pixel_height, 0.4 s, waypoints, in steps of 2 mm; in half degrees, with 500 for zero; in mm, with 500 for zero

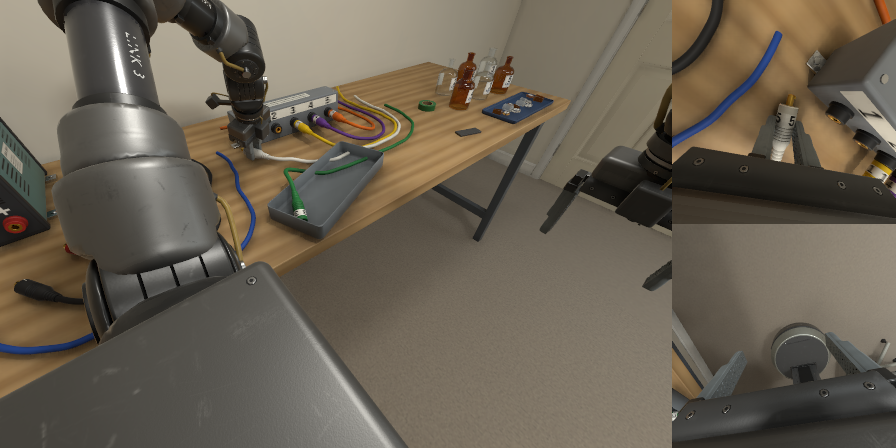R 344 277 238, 0 100 0, 62 0 -79, 110. L -224 385 681, -16 94 29, 43 -20 88, 24. Camera 1228, 0 70 72, 100 0 0

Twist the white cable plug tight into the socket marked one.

R598248476500500500500 L253151420481493511515
